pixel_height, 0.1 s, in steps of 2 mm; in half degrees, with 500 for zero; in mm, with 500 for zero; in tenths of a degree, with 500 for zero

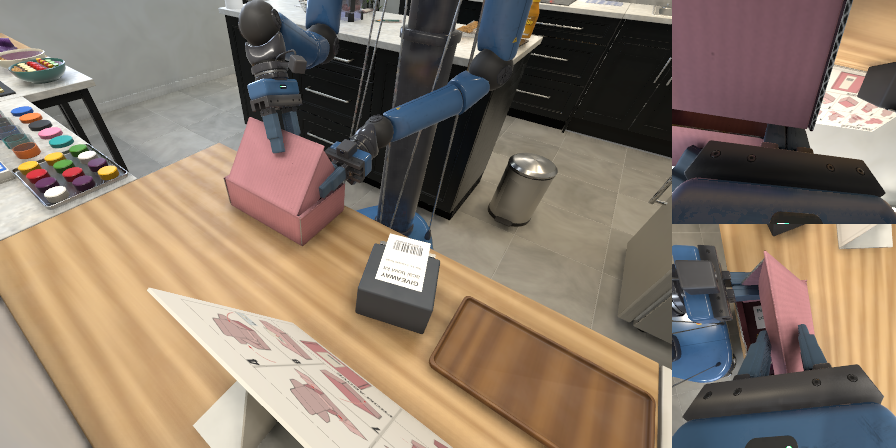R -96 326 593, 20 88 -44, -58 -25 -77, 40. L -23 391 535, -59 17 -79, 80 0 -59, 6. Base. Camera 1293, 1 68 74, 100 -2 0

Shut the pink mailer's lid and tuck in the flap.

R285145483500500500499 L320187451500500500510 B500500500
